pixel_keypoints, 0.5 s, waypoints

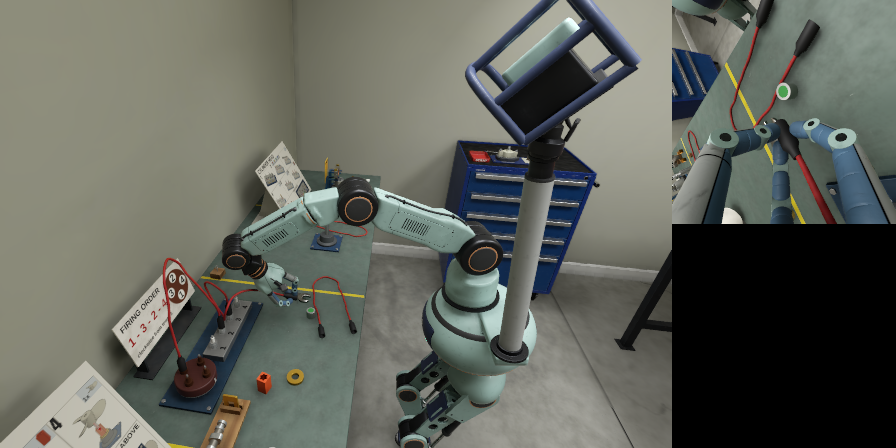R -141 221 1153, 50 59 64, -82 55 14, 13, tips 0 -13 144, 14 8 145, -14 3 144. Base. Camera 857, 2 -87 -50

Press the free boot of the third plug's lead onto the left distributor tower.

R414586414432623424426626421t500511494i479490487m521494489 B500500500
